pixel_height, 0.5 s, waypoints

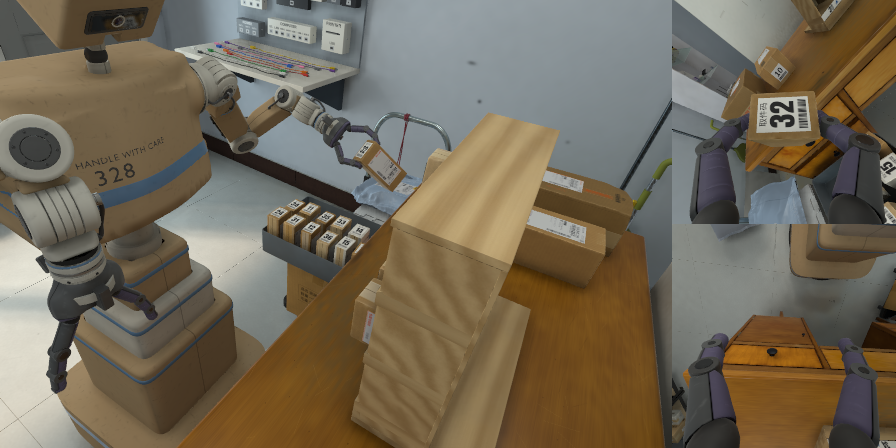R -291 509 372, 0 100 0, 50 0 87, 126, tips 0 -74 146, 0 74 147. L 130 484 1038, 78 26 -56, -56 69 -45, 64, tips 0 41 146, 0 -40 146. Base. Camera 915, 5 58 81, 100 -8 0

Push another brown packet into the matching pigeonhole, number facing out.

R108343406500500500500t500500500i500500500 L362156453511530467485t500466490i500548483 B501500500
